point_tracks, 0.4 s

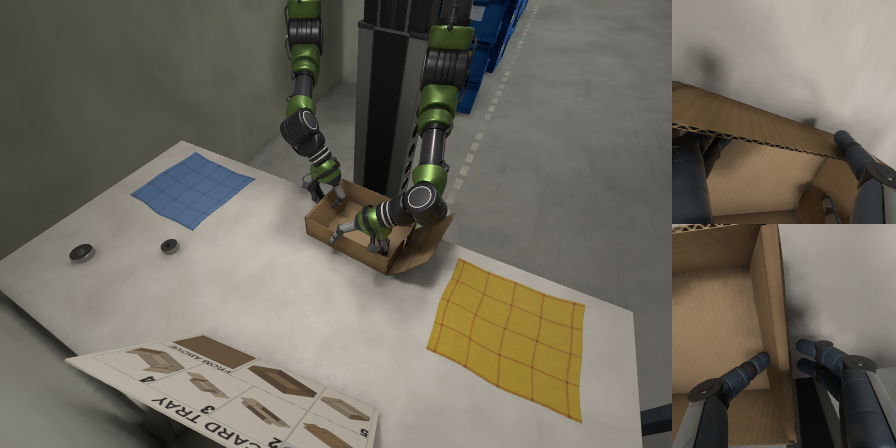R -24 -64 909, 4 67 74, -83 -39 39, 27, tips 0 -23 144, 12 21 146, -12 21 145. L 54 63 809, -31 57 76, -93 -36 -10, 111, tips 0 65 146, 12 -63 146, -12 -64 146. Base. Camera 693, -2 -66 -76
0: (324.5, 168.8, 0.820)
1: (333.7, 204.3, 0.900)
2: (320.5, 198.4, 0.918)
3: (0.000, -0.023, 0.144)
4: (0.012, 0.021, 0.146)
5: (-0.012, 0.021, 0.145)
10: (374.0, 220.8, 0.717)
11: (332.4, 238.3, 0.802)
12: (378.5, 255.8, 0.816)
13: (0.000, 0.065, 0.146)
14: (0.012, -0.063, 0.146)
15: (-0.012, -0.064, 0.146)
base: (0.000, 0.000, 0.000)

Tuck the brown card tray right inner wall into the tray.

0: (324.6, 170.2, 0.824)
1: (330.4, 203.9, 0.909)
2: (321.9, 199.9, 0.920)
3: (0.000, -0.018, 0.143)
4: (0.012, 0.018, 0.145)
5: (-0.012, 0.018, 0.145)
10: (374.9, 222.9, 0.727)
11: (332.7, 238.8, 0.809)
12: (376.7, 256.9, 0.827)
14: (0.012, -0.066, 0.146)
15: (-0.012, -0.058, 0.149)
